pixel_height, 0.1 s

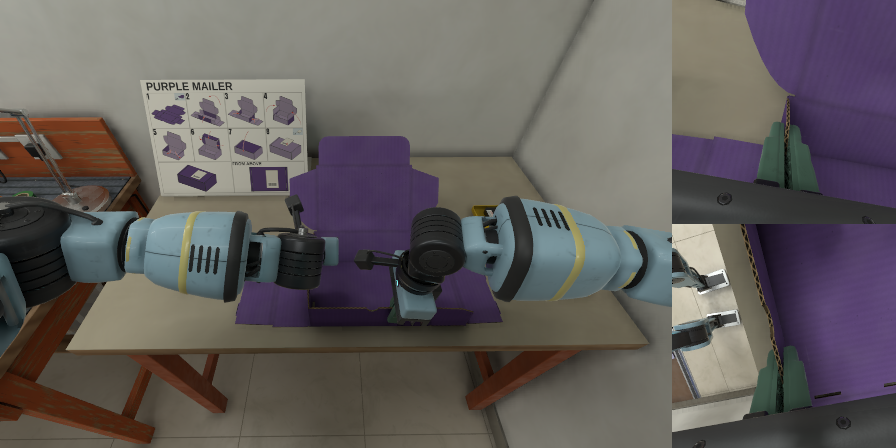R 107 508 246, -13 99 -2, 0 2 100, 3. L -50 485 392, 1 71 71, 100 0 -1, 3. Base. Head 0 47. Camera 556, 0 73 68, 100 0 0

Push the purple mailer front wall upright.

R392312048502502500497 L313255062520501499501
